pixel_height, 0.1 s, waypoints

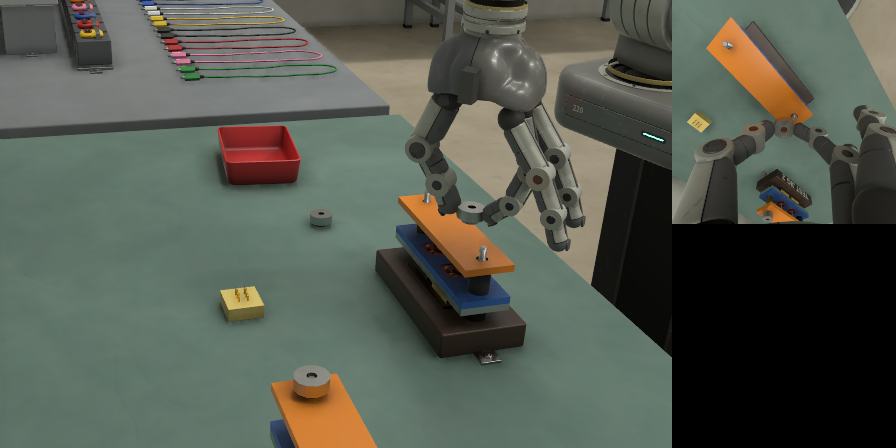R 158 390 886, 0 100 0, 90 0 -44, 23, tips 0 -24 175, 30 99 175, 0 22 178, -30 98 175. Camera 552, 2 43 90, 100 -5 0

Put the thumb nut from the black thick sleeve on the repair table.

R416204136500589500486t500510497i500498501m500483494
